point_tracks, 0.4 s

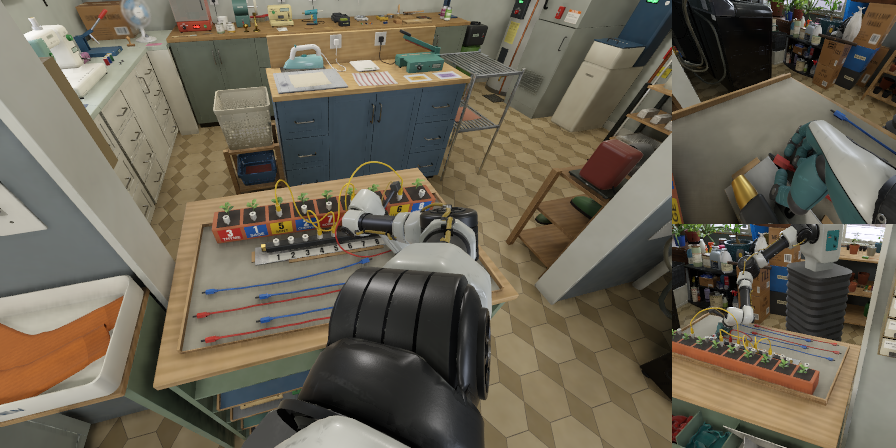R 227 64 909, 33 36 87, 67 56 -49, 11, tips 18 29 106, 18 66 108, 6 43 74, -9 40 66, -21 39 59. Base. Head -66 45. Camera 704, 0 -70 -71
0: (400.6, 230.5, 0.804)
1: (401.8, 240.2, 0.916)
2: (409.3, 245.9, 0.902)
3: (0.018, 0.029, 0.106)
4: (0.018, 0.066, 0.108)
5: (0.006, 0.043, 0.074)
6: (-0.009, 0.040, 0.066)
7: (-0.021, 0.039, 0.059)
base: (0.000, 0.000, 0.000)
head: (-1.157, 0.785)

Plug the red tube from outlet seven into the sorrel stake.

0: (400.8, 231.0, 0.805)
1: (402.4, 241.0, 0.916)
2: (408.9, 245.9, 0.903)
3: (0.017, 0.033, 0.107)
4: (0.018, 0.061, 0.108)
5: (0.006, 0.044, 0.074)
6: (-0.010, 0.040, 0.066)
7: (-0.021, 0.040, 0.058)
base: (0.000, 0.000, 0.001)
